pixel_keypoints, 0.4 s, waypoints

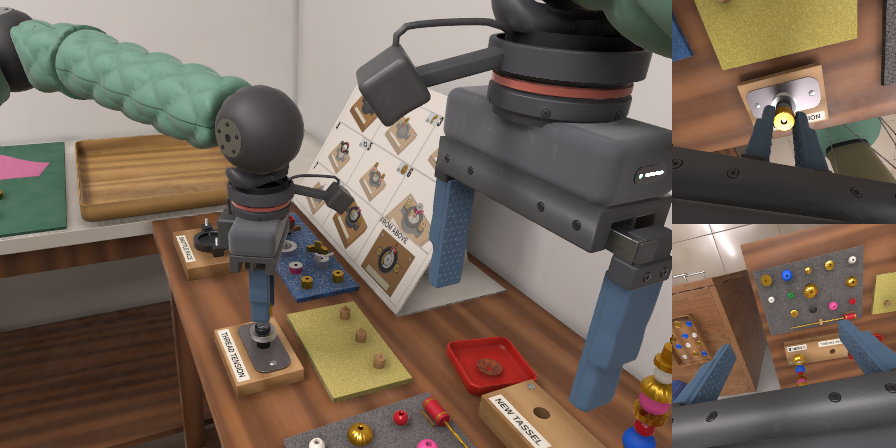R 99 53 318, -4 90 43, -44 -40 80, 110. L -85 93 647, -4 90 43, -6 43 -90, 21. Camera 447, 4 -90 -43

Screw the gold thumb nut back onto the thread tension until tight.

R716328500 L424478500416637490435599508
